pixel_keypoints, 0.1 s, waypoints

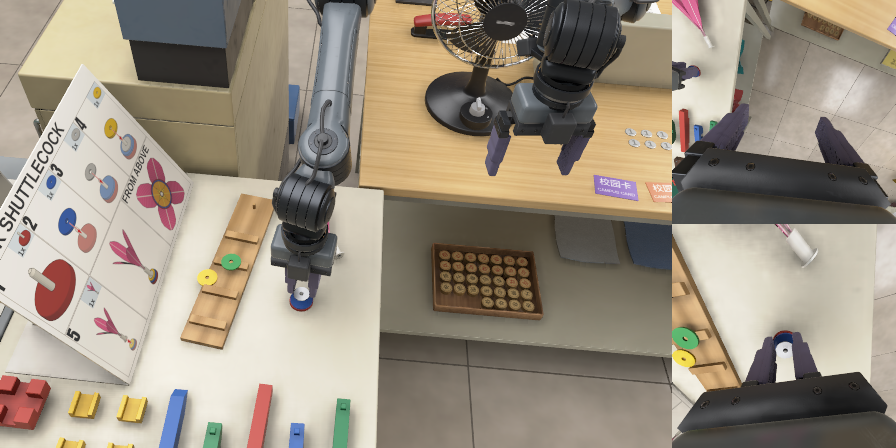R -55 101 1051, -6 63 77, 98 18 -8, 25. L 270 -85 885, -5 63 77, 100 -2 8, 94. Base. Camera 917, 5 -63 -77

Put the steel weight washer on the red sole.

R468531512450591511483601510 L718307501 B500500500
